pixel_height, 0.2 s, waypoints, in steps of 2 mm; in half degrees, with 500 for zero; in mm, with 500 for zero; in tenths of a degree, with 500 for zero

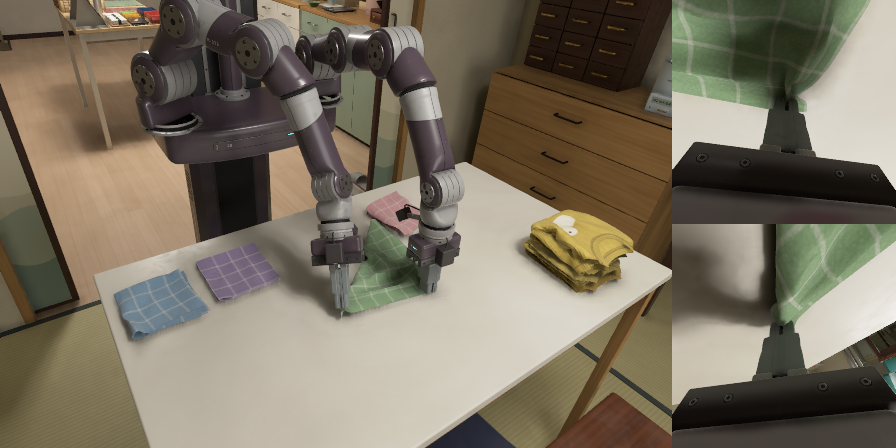R 36 610 646, 12 84 -54, 98 -20 -10, 2. L 217 625 718, 3 100 -6, 89 0 45, 2. Base. Camera 1420, 2 56 83, 100 -4 0

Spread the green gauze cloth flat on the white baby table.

R341294412500499500498 L427277405501499500498 B500500500
